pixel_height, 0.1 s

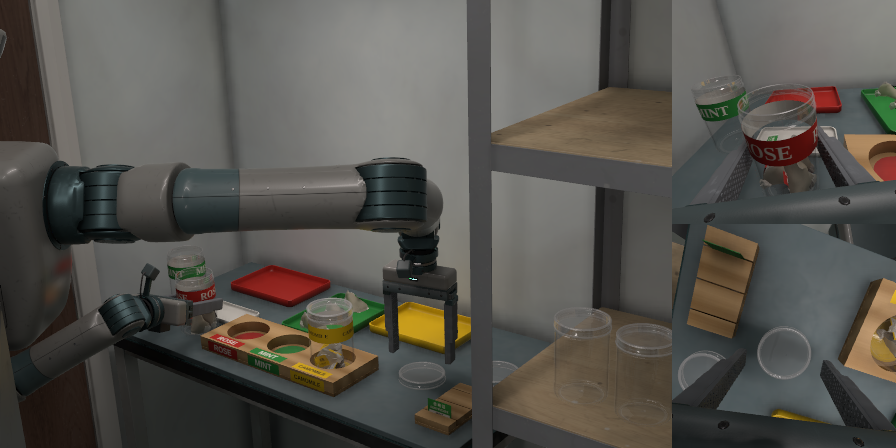R 114 799 1632, 0 100 0, -86 0 51, 104. L -338 800 1924, 44 27 86, 89 0 -46, 79. Base. Camera 871, -2 32 95, 100 6 0

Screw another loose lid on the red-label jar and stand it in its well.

R421352066500500500500 L199301070500500500486 B500500500
